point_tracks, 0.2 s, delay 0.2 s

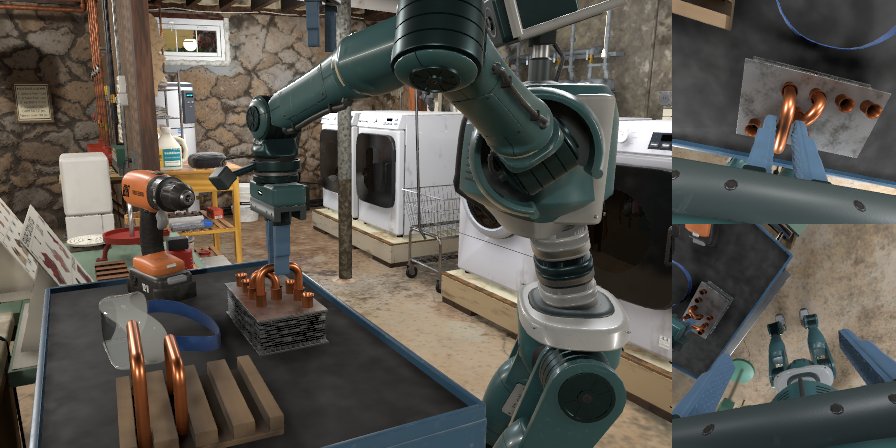R -25 -337 1069, 1 98 21, 23 -21 95, 110. L -83 58 835, 1 98 20, -42 -18 89, 17. Base. Camera 344, -1 -98 -21
0: (320.6, -27.2, 1.044)
1: (311.9, 38.4, 1.008)
2: (329.9, 44.9, 1.131)
10: (275.2, 180.8, 0.811)
11: (273.4, 260.1, 0.851)
12: (282.0, 266.3, 0.818)
base: (0.000, 0.000, 0.000)

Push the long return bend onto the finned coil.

0: (320.5, -27.2, 1.044)
1: (311.9, 38.4, 1.008)
2: (329.9, 44.8, 1.131)
10: (275.2, 178.1, 0.810)
11: (272.6, 257.0, 0.853)
12: (282.8, 264.2, 0.814)
